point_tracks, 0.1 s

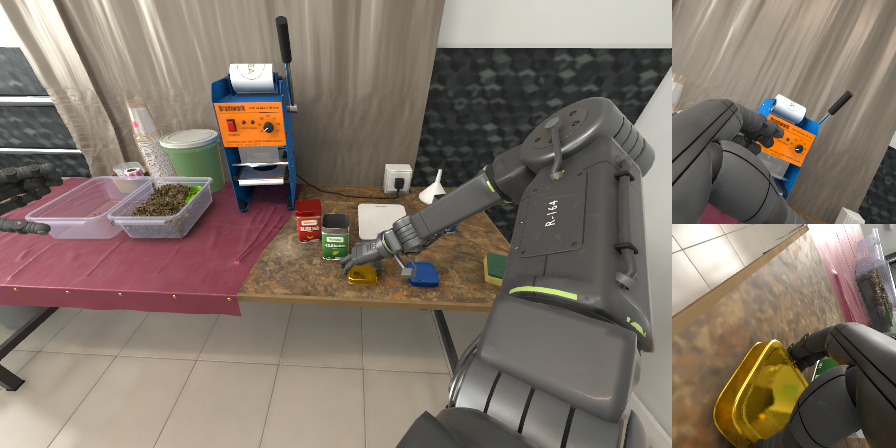R 71 124 695, 2 58 82, -100 -3 5, 76, tips 12 -4 105, 20 84 105, 5 85 105, -8 33 50, -18 33 45. L -376 -33 333, 86 -15 49, 40 79 -45, 81, tips 13 10 103, 18 -89 104, 3 -89 105, -11 -90 102, -24 -88 86. Camera 513, 0 -82 -57
0: (364.7, 246.8, 0.597)
1: (379.5, 270.0, 0.693)
2: (343.5, 268.5, 0.697)
3: (0.012, -0.004, 0.105)
4: (0.020, 0.084, 0.105)
5: (0.005, 0.085, 0.105)
6: (-0.008, 0.033, 0.050)
7: (-0.018, 0.033, 0.045)
10: (-118.5, 208.5, 0.274)
11: (37.6, 228.4, 0.310)
12: (46.3, 169.5, 0.356)
13: (0.013, 0.010, 0.103)
14: (0.018, -0.089, 0.104)
15: (0.003, -0.089, 0.105)
16: (-0.011, -0.090, 0.102)
17: (-0.024, -0.088, 0.086)

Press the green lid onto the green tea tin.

0: (365.0, 244.3, 0.592)
1: (376.9, 268.0, 0.688)
2: (346.4, 266.7, 0.692)
3: (0.015, 0.041, 0.100)
4: (0.019, 0.060, 0.106)
5: (0.004, 0.064, 0.104)
6: (-0.008, 0.033, 0.049)
7: (-0.018, 0.033, 0.044)
10: (-117.9, 208.6, 0.274)
11: (37.9, 228.4, 0.310)
12: (46.5, 169.5, 0.356)
